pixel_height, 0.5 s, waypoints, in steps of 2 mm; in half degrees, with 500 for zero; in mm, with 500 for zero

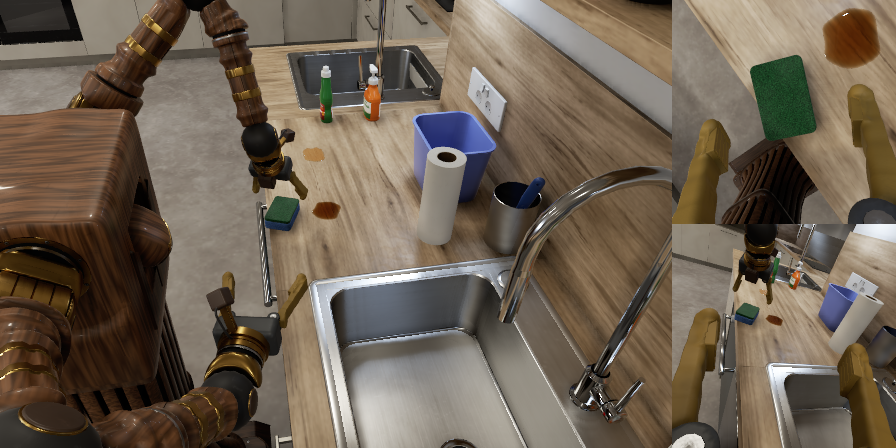R -107 579 543, 11 6 99, 99 -8 -10, 100. L -129 714 972, 9 90 43, 98 0 -21, 100. Camera 1730, 0 64 76, 100 0 0

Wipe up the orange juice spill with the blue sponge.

R264283575500500500500 L281206474500501499492
